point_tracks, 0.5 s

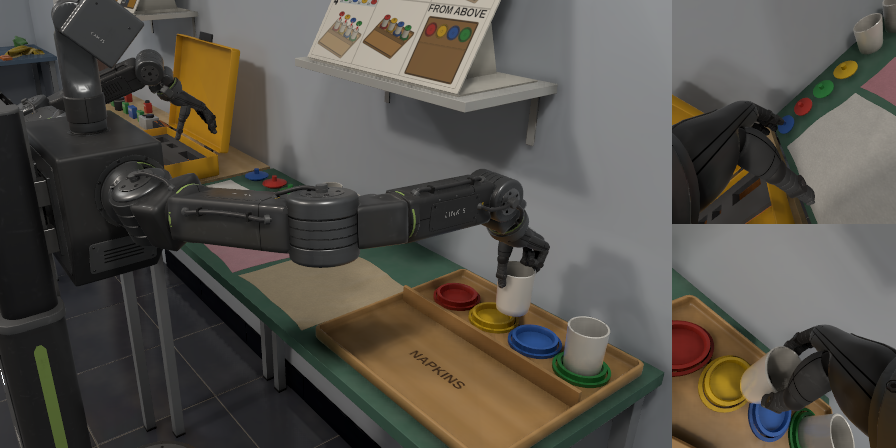R 308 89 1106, 0 91 41, 81 -24 53, 54, tips 13 7 105, 20 74 105, 5 74 105, -8 34 48, -18 34 43. L -360 -234 1658, 0 91 41, -81 24 -53, 81, tips 13 10 103, 18 -89 104, 3 -90 105, -11 -90 102, -24 -88 86. Base. Camera 645, 0 -91 -41
0: (522.7, 210.5, 1.057)
1: (499.8, 280.9, 1.087)
2: (528.5, 268.7, 1.126)
3: (0.013, 0.007, 0.105)
4: (0.020, 0.074, 0.105)
5: (0.005, 0.074, 0.105)
6: (-0.008, 0.034, 0.048)
7: (-0.018, 0.034, 0.043)
10: (190.7, 85.4, 1.609)
11: (176.6, 135.3, 1.631)
12: (212.9, 128.9, 1.685)
13: (0.013, 0.010, 0.103)
14: (0.018, -0.089, 0.104)
15: (0.003, -0.090, 0.105)
16: (-0.011, -0.090, 0.102)
17: (-0.024, -0.088, 0.086)
base: (0.000, 0.000, 0.000)

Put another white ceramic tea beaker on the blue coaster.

0: (549.6, 228.2, 1.013)
1: (528.3, 299.8, 1.046)
2: (551.6, 289.0, 1.078)
3: (0.013, 0.022, 0.104)
4: (0.019, 0.067, 0.106)
5: (0.005, 0.065, 0.104)
7: (-0.017, 0.034, 0.043)
